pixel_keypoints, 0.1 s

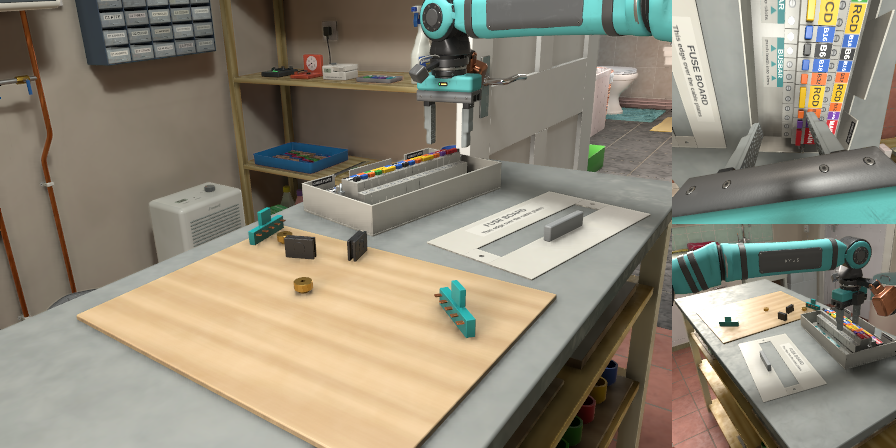R 215 -163 1154, 5 93 35, -81 -16 56, 61. Base. Camera 377, -6 -93 -35

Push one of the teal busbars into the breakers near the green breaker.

R612282445634383455589380439 B500500500
